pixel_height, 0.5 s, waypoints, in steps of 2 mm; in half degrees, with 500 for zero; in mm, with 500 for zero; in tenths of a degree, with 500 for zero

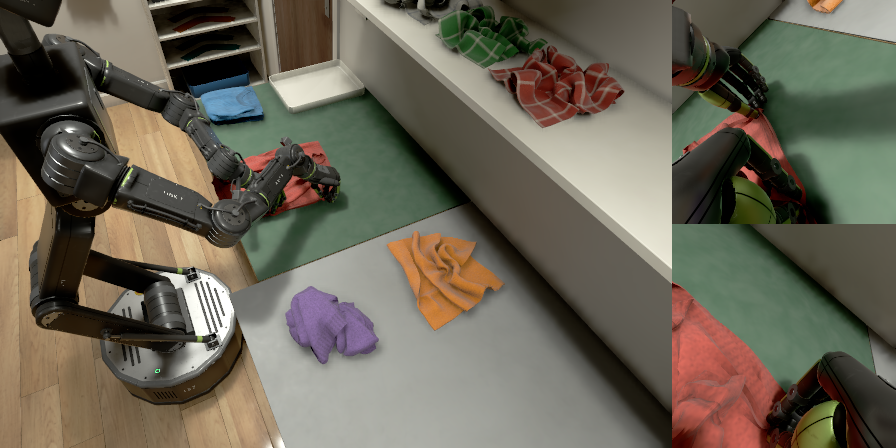R -28 988 973, 1 100 0, 92 -1 39, 0, tips 15 33 123, 22 45 124, 4 44 124, -13 47 122, -28 49 109. L -189 987 907, 1 100 1, -96 1 -29, 2, tips 14 -36 123, 23 -47 125, 4 -58 124, -13 -49 122, -28 -49 109. Base. Camera 1803, 0 76 65, 100 0 0

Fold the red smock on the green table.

R325187418487500495500t502522492i497487494m500496498r500500500l500500500 L270203417493500499498t504479492i496513494m500505499r500501500l500499500 B500500500
